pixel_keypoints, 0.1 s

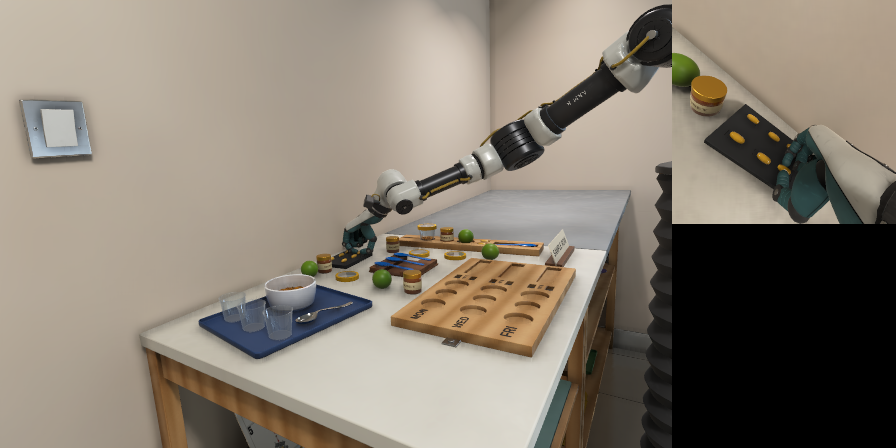R 66 90 1184, 6 98 18, -84 -5 54, 0, tips 18 35 105, 19 56 106, 6 44 73, -10 40 65, -21 39 58. Base. Camera 316, -7 -98 -18

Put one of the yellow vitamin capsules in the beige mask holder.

R520482500525544500519543500t500502499i500498499m500500497r500500497l501500498 B500500500
